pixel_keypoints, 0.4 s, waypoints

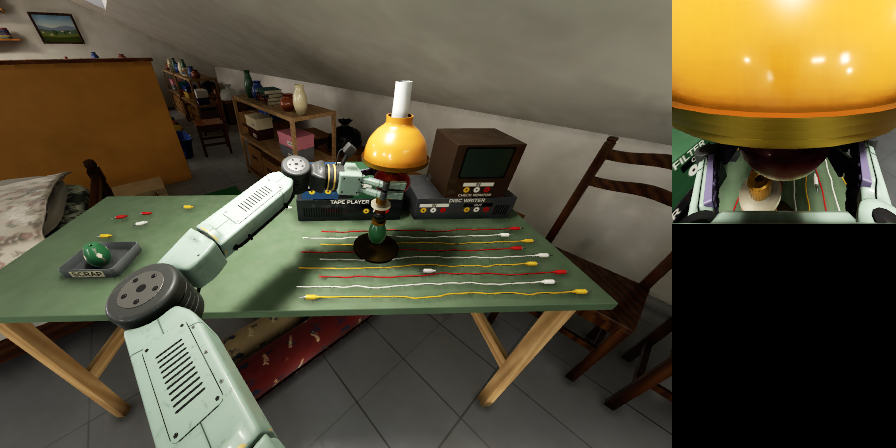R 145 -110 641, 98 2 20, 16 56 -81, 93. Base. Camera 1311, 0 -82 -58

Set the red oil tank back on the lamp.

R504426535541418531555442547 B500500500
